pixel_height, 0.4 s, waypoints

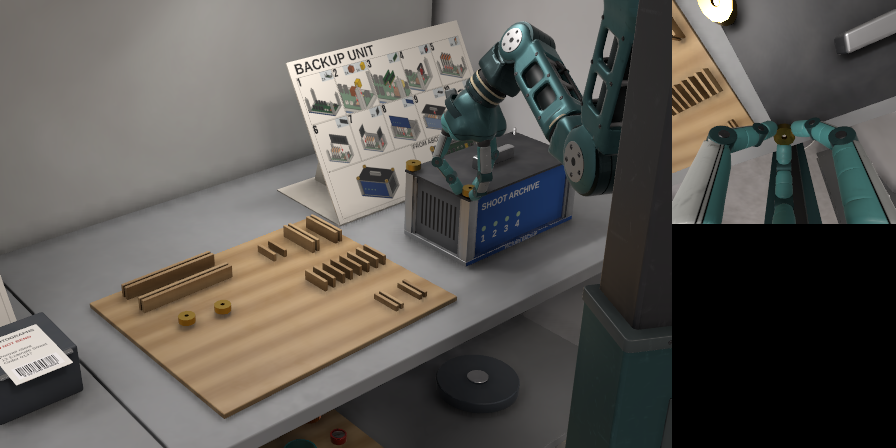R 209 674 1416, 0 100 0, 97 0 -24, 20, tips 0 -18 151, 16 9 151, -16 9 151. Base. Camera 816, 0 46 89, 100 1 0

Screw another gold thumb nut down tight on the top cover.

R469186142501561500502t500499500i501500500m499501500 B500500500
